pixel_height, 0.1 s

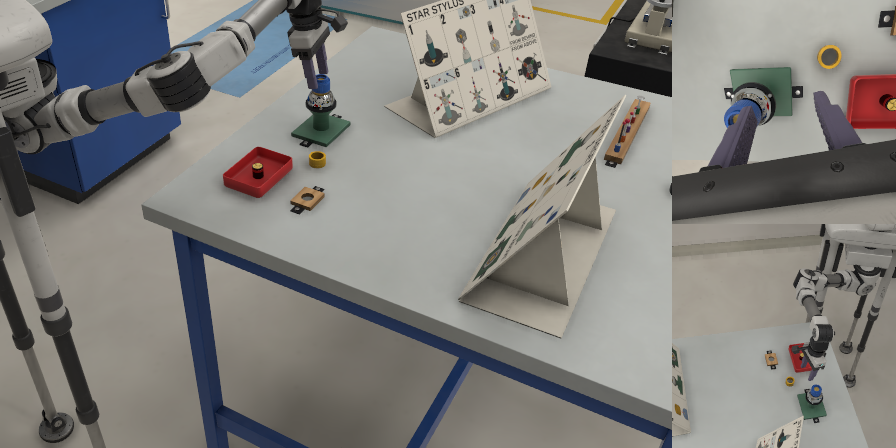R -36 795 1541, 17 99 0, -33 5 -94, 58. Base. Camera 978, 0 62 79, 100 -1 0

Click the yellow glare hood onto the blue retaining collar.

R315087174498485490500 B500500500
